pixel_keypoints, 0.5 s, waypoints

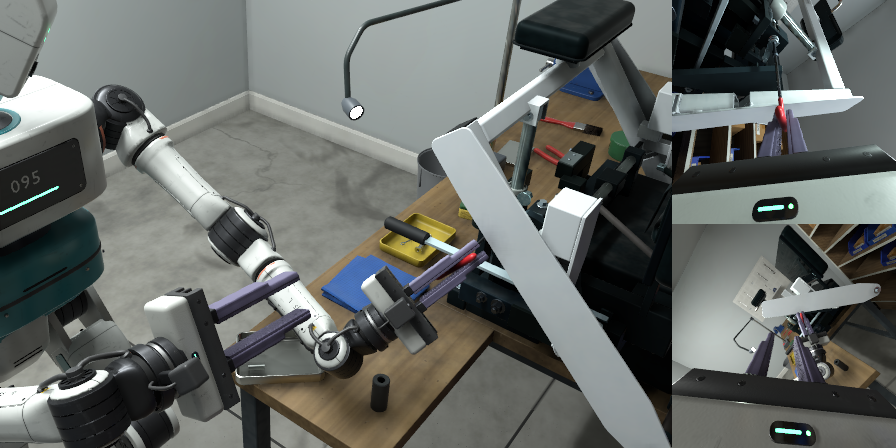R -52 86 835, 68 -34 65, 28 94 20, 36. L 207 43 1067, 79 -61 -12, -61 -79 2, 10. Camera 1632, 4 -82 -57

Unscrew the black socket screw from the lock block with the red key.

R374678500448576500461642500 L573618495630533497639549496
